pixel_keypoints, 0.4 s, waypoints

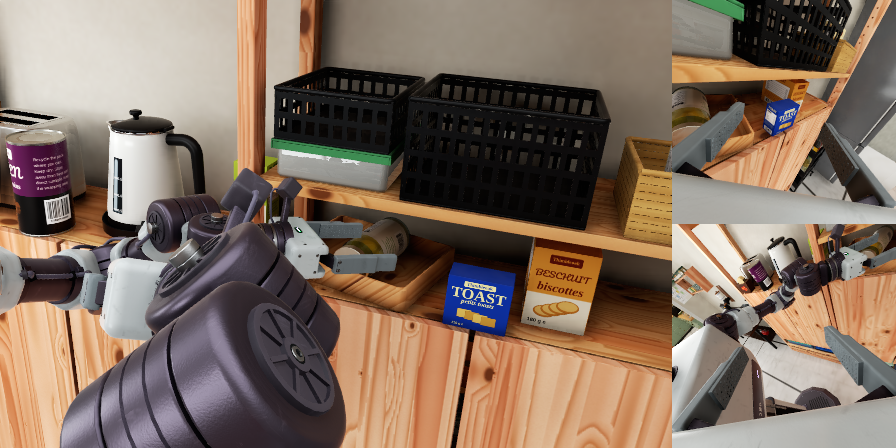R -139 60 509, -42 6 91, 90 16 40, 104. L 48 31 893, 91 0 41, 38 38 -85, 102. Camera 526, 6 -92 -38

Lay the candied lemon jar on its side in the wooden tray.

done
